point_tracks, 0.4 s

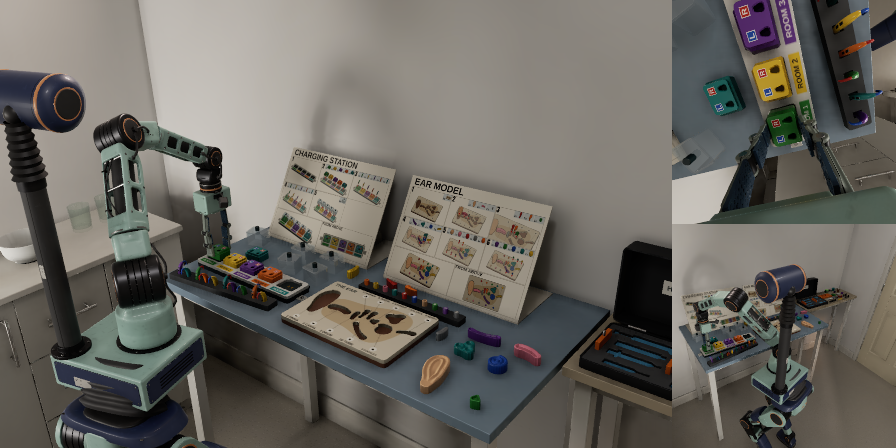R -355 66 2100, 5 92 40, -66 33 -67, 49. Base. Camera 935, -5 -92 -40
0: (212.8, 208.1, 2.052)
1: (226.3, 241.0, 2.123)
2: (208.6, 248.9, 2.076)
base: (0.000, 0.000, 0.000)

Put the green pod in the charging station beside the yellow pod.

0: (213.0, 212.1, 2.057)
1: (225.4, 245.2, 2.124)
2: (210.2, 252.2, 2.084)
